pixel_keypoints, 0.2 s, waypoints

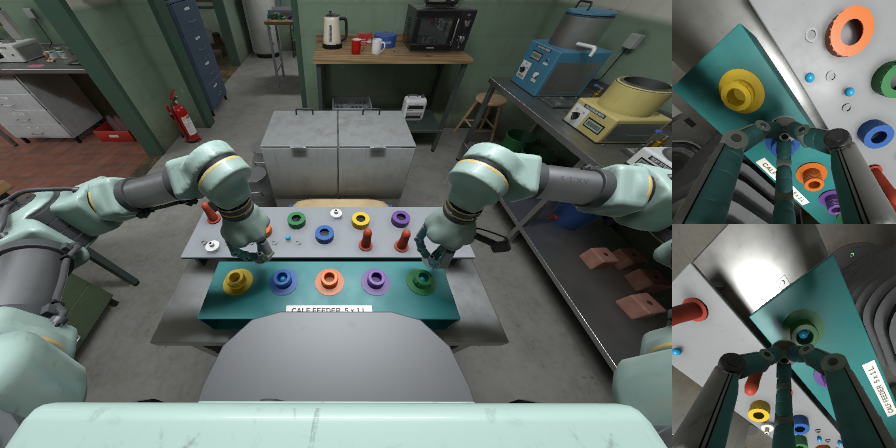R 226 75 525, 0 64 77, -90 33 -27, 7, tips 0 -11 146, 10 6 146, -10 6 146. L -182 70 531, 0 64 77, 8 -77 64, 8, tips 0 12 146, 10 -5 146, -11 -6 146. Base. Head 0 50. Camera 618, 0 -64 -77

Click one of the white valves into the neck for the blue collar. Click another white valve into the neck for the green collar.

R614515460597560464590565467t500515491i480488486m520488486 L424511459439552462436564470t500488494i485508490m515510490 B500500500
